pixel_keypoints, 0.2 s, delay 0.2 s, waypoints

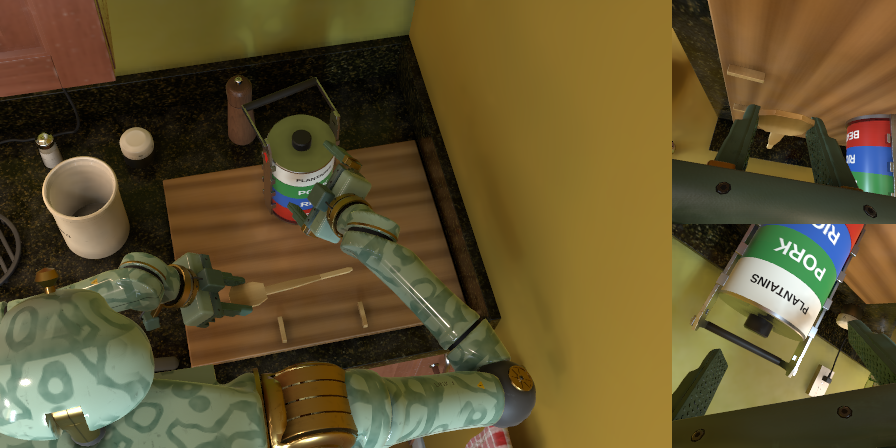R -38 -75 1473, -42 -46 78, -50 84 22, 110. L -162 122 1507, 64 16 75, -28 -86 43, 43. Base. Camera 1489, 5 -47 -88

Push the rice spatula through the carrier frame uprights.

R507479500 L300540489353532490361573493 B500499500
